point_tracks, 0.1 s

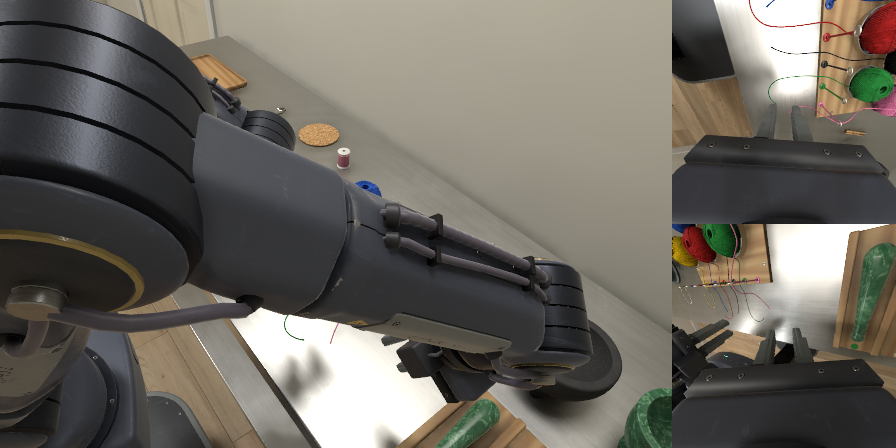R 76 148 536, -33 36 87, 51 84 -15, 24. L -61 76 648, 9 68 73, 88 -39 26, 21. Camera 609, 3 -73 -68
0: (457.1, 334.7, 0.432)
1: (389.7, 333.0, 0.540)
2: (409.8, 366.3, 0.533)
10: (276.7, 218.1, 0.561)
11: (305.2, 270.5, 0.653)
12: (279.0, 282.7, 0.642)

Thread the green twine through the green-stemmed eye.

0: (456.8, 334.6, 0.432)
1: (389.5, 333.0, 0.540)
2: (409.6, 366.3, 0.533)
10: (278.2, 225.7, 0.564)
11: (300.4, 277.6, 0.657)
12: (275.9, 291.6, 0.641)
